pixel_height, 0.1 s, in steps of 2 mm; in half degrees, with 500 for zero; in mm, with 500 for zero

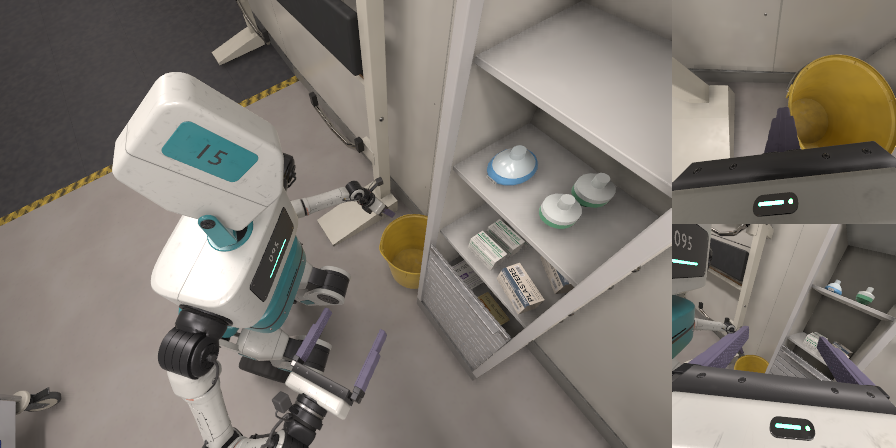R -81 738 195, 47 7 88, 86 -24 -44, 128. L 41 1256 796, 52 85 10, 54 -23 -81, 0. Camera 1549, -13 85 52, 99 16 0

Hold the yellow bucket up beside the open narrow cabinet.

R351324405 L391218139499500502540
